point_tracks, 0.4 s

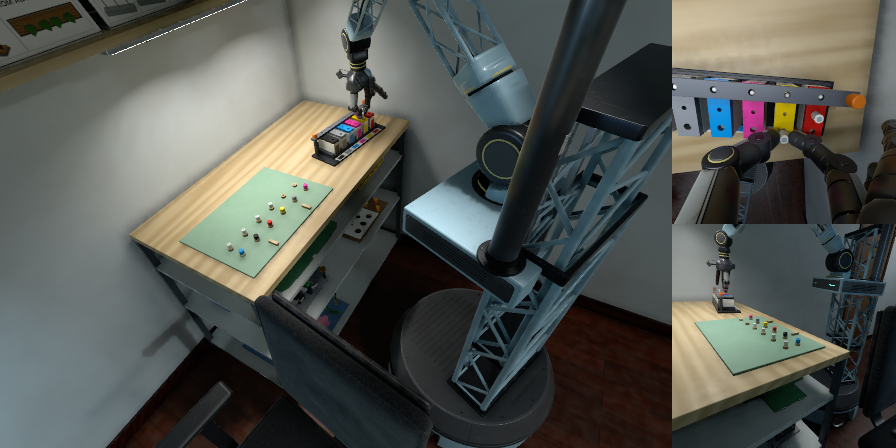R 105 -452 1397, 13 66 74, 62 -64 46, 9, tips 0 -17 176, 30 122 158, 0 15 178, -30 123 158. Base. Camera 1606, -9 -71 -70
0: (358.6, 81.9, 1.309)
1: (358.9, 112.3, 1.391)
2: (363.0, 108.8, 1.404)
3: (0.000, -0.017, 0.176)
4: (0.030, 0.122, 0.158)
5: (0.000, 0.015, 0.178)
6: (-0.030, 0.123, 0.158)
base: (0.000, 0.000, 0.000)

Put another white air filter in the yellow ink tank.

0: (354.2, 76.4, 1.311)
1: (355.7, 106.9, 1.393)
2: (357.6, 104.3, 1.405)
3: (0.000, -0.005, 0.171)
4: (0.030, 0.110, 0.169)
5: (0.000, -0.005, 0.170)
6: (-0.030, 0.110, 0.169)
